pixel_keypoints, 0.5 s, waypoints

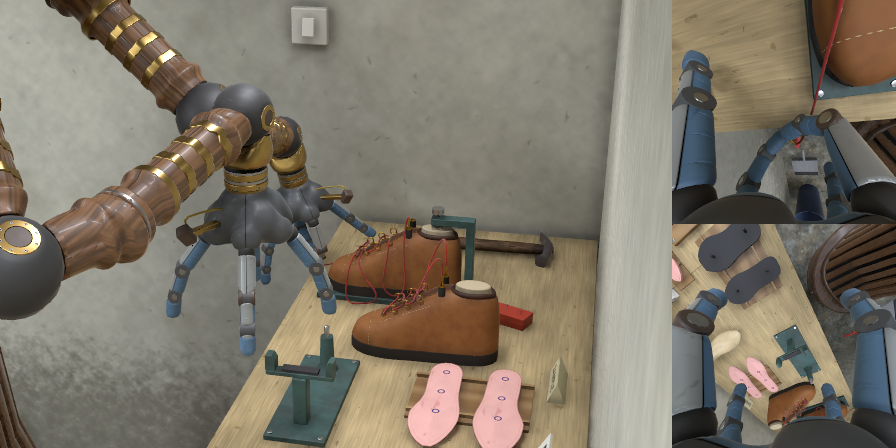R -120 115 1559, 1 92 39, -3 -39 92, 195, tips 0 -110 179, 109 0 179, 0 109 179, -109 0 179. L -42 69 2311, 23 86 46, 37 36 -86, 0, tips 0 7 163, 129 0 171, 0 -8 164, -116 0 177. Base. Camera 1790, -1 -92 -39

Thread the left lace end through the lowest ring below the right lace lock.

R412503500412675500418570500t500500500i500500500m500500500r500500500 L493479510509554510504548510t500485486i501500499m500523477r500500500 B500500500
